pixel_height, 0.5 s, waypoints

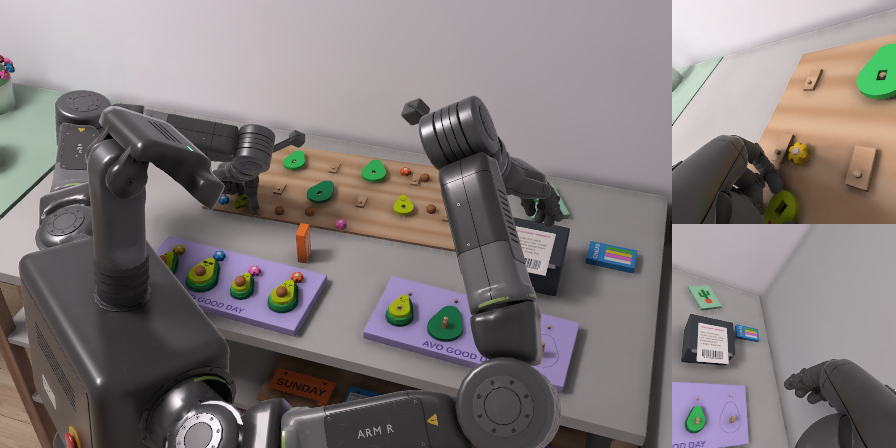R 197 706 850, 0 100 0, 83 0 56, 96, tips 15 -12 123, 21 106 124, 4 106 125, -13 107 122, -28 104 102. L -223 1030 1340, -1 100 0, 54 0 -84, 15, tips 17 -26 107, 17 -67 108, 6 -44 63, -10 -41 57, -22 -42 51. Base. Camera 1034, -2 63 77, 100 3 0

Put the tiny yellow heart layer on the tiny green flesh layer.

R501225328500500500500 L251181071500516500485t500495498i501507497m500500500r500500500l500500500 B500500500
